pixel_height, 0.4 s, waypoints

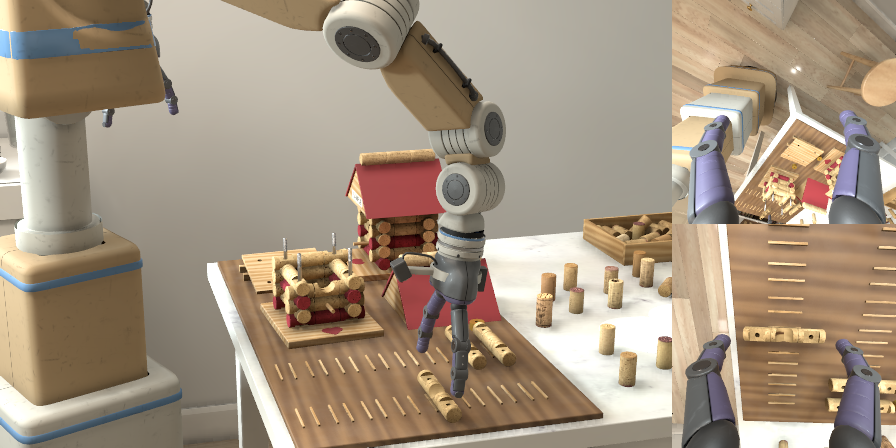R 128 592 1339, -15 99 -4, -23 1 97, 126, tips 0 -72 146, 0 71 147. L -358 388 2001, 0 100 0, 68 0 73, 126, tips 0 75 146, 0 -74 147. Base. Camera 658, 0 29 96, 100 1 0

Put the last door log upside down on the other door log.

R438390026501500500499t500500500i500500500 L140112270 B500500500
